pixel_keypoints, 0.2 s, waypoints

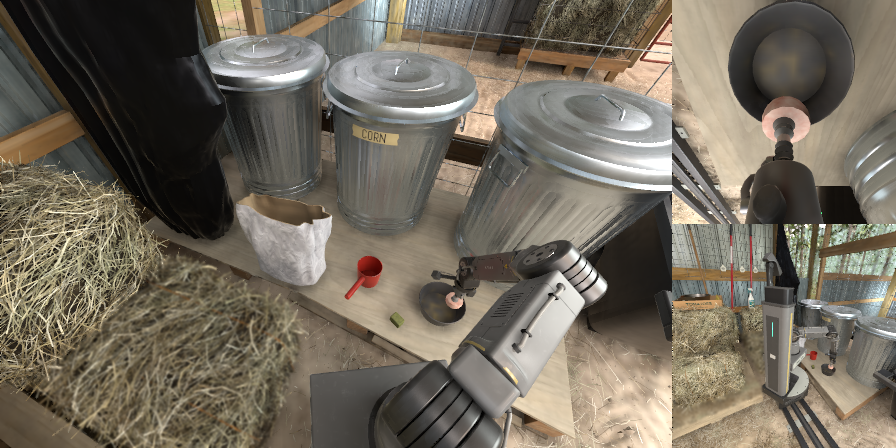R 418 265 997, 0 67 75, 15 -74 66, 0. Base. Head -6 48. Camera 1037, 0 -67 -74

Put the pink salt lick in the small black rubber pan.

R627586511616615510615609510 B500500500
